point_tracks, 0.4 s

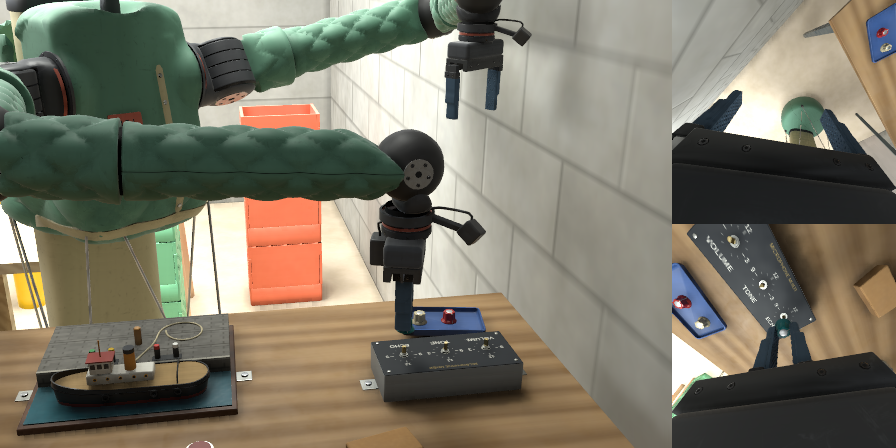R 90 123 963, 1 94 35, -17 34 -92, 18. L 251 -214 1334, 0 94 35, -72 24 -65, 110. Camera 1349, -1 -94 -34
0: (405.3, 231.2, 0.921)
1: (404.0, 309.0, 0.980)
2: (401.6, 322.0, 0.945)
10: (475.3, 40.0, 1.293)
11: (449.7, 111.8, 1.292)
12: (491.6, 102.0, 1.377)

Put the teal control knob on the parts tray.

0: (430.4, 218.2, 0.973)
1: (427.4, 295.6, 1.024)
2: (426.7, 301.8, 1.005)
